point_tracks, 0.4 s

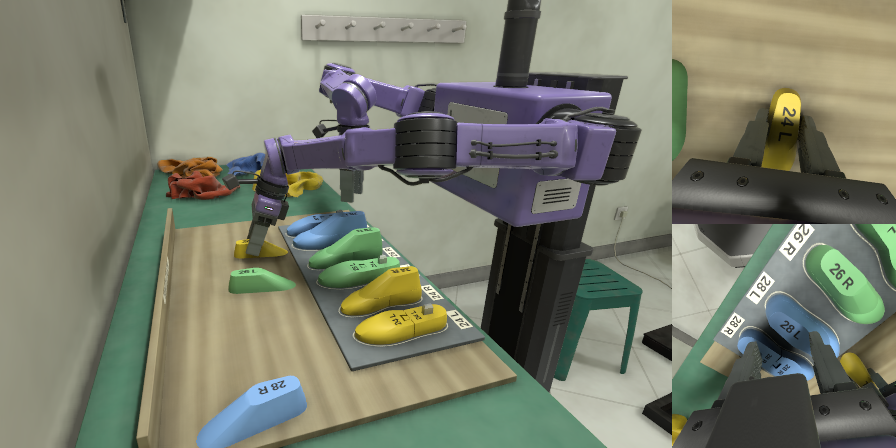R 37 -73 938, -1 92 38, -35 35 -87, 57. L -183 46 904, -34 89 29, -21 -38 90, 36. Base. Camera 1249, 1 -92 -38
0: (352.2, 139.0, 0.892)
1: (356.1, 186.7, 0.972)
2: (345.5, 196.3, 0.905)
10: (268.2, 194.4, 0.869)
11: (251.9, 238.7, 0.929)
12: (252.7, 249.4, 0.878)
base: (0.000, 0.000, 0.000)

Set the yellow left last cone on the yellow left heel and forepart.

0: (352.3, 138.9, 0.892)
1: (356.2, 186.7, 0.972)
2: (345.6, 196.3, 0.905)
10: (280.5, 163.1, 0.822)
11: (260.4, 216.0, 0.860)
12: (270.5, 223.0, 0.825)
